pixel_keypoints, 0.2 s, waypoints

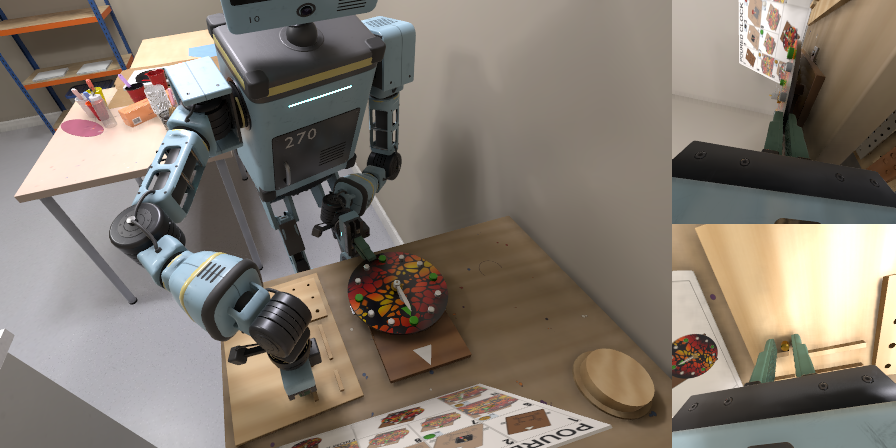R -65 297 652, 8 72 69, -32 -63 70, 22. L 84 83 848, 44 59 -67, 7 72 69, 6. Base. Camera 685, -8 -72 -69

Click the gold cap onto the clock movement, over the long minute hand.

R455693509469752509463721508 L509505500533552498533545504 B500500500
